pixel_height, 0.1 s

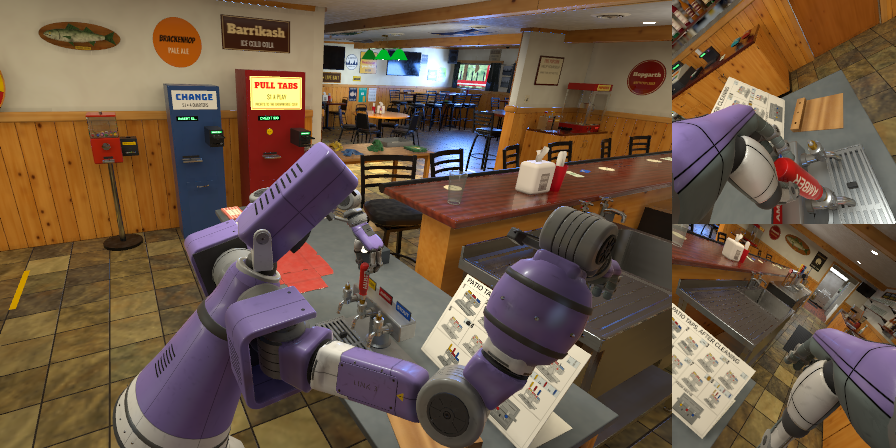R 427 359 566, 15 97 16, 79 -22 58, 96, tips 15 -12 123, 21 106 124, 4 106 125, -12 107 122. L 118 573 1057, -1 100 1, -72 -1 69, 22, tips 14 -26 124, 24 -63 125, 5 -62 125, -10 -44 55. Base. Camera 881, 2 38 93, 100 -4 0

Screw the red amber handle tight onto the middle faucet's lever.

R573303522 L365268308500562501485t503474491i498513496m500511495r500500500 B500500500
